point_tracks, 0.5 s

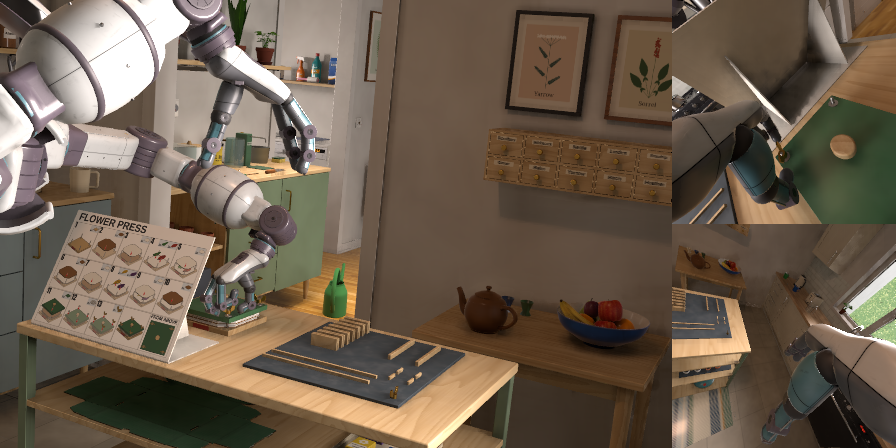R -124 -98 1309, -7 98 18, 94 1 34, 119, tips 21 -14 152, 30 130 154, 6 130 155. L -264 223 2154, -8 98 18, 76 -6 65, 33, tips 24 -22 135, 24 -94 135, 9 -56 87. Base. Camera 687, 8 -98 -18
0: (256.9, 76.9, 1.288)
1: (206.6, 156.3, 1.286)
2: (296.8, 159.3, 1.333)
3: (0.021, -0.014, 0.152)
4: (0.030, 0.130, 0.154)
5: (0.006, 0.130, 0.155)
10: (231.0, 266.4, 2.132)
11: (236.8, 312.3, 2.171)
12: (219.0, 314.9, 2.137)
13: (0.024, -0.022, 0.135)
14: (0.024, -0.094, 0.135)
15: (0.009, -0.056, 0.087)
base: (0.000, 0.000, 0.000)

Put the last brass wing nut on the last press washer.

0: (256.9, 76.9, 1.288)
1: (206.5, 156.3, 1.286)
2: (296.8, 159.3, 1.333)
10: (231.4, 258.6, 2.127)
11: (236.7, 304.7, 2.166)
12: (220.0, 307.1, 2.134)
13: (0.024, -0.023, 0.134)
14: (0.025, -0.093, 0.135)
15: (0.009, -0.055, 0.093)
